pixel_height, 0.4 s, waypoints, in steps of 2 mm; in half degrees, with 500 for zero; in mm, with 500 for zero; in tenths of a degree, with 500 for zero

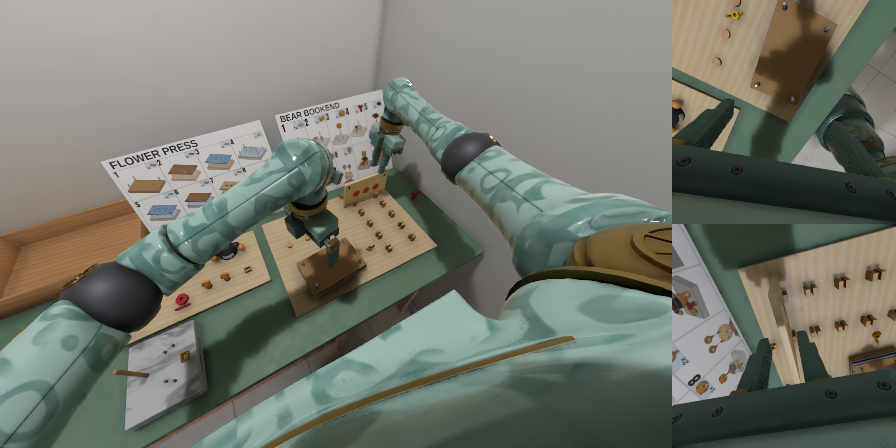R 138 465 601, -14 99 -7, 46 0 -89, 30. L -49 416 267, 0 100 0, 68 0 -74, 110. Base. Camera 1440, 0 79 61, 100 0 0

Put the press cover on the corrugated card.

R375174468500500500500 L313243512 B500500500
